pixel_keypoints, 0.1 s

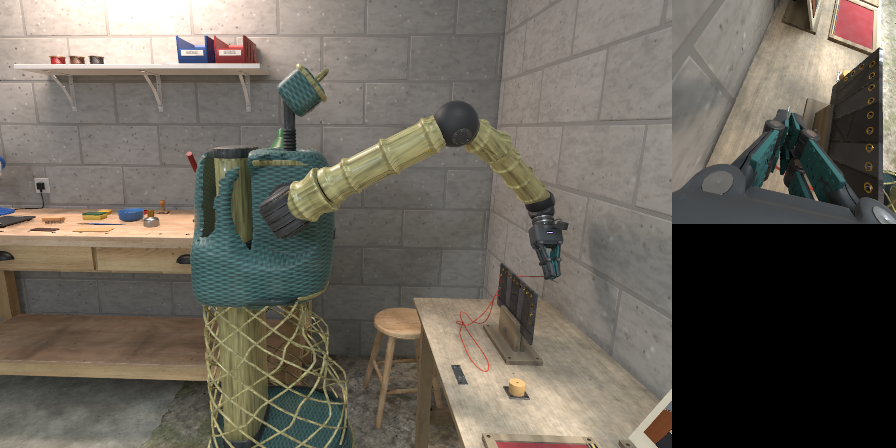R 646 145 1269, -2 93 -36, -100 -1 2, 3. Base. Camera 1326, 0 -98 -22

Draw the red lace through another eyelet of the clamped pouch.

R713513499711569502705568506 B500500500
